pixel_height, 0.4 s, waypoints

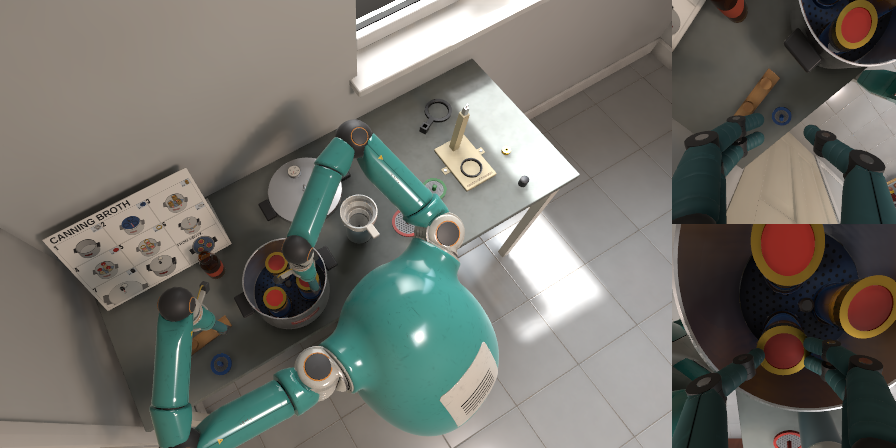R -152 1298 405, -2 100 1, -58 -2 82, 43, tips 0 -30 146, 12 29 146, -12 30 146. L -383 1202 251, 0 100 1, 96 1 -27, 43, tips 0 31 145, 12 -30 146, -12 -30 146. Base. Camera 1424, -5 92 40, 100 5 0

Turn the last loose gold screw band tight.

R307278110500508499503t500497500i500500500m500499501 L208326221500500500501t500500500i500500500m500500500 B500500500
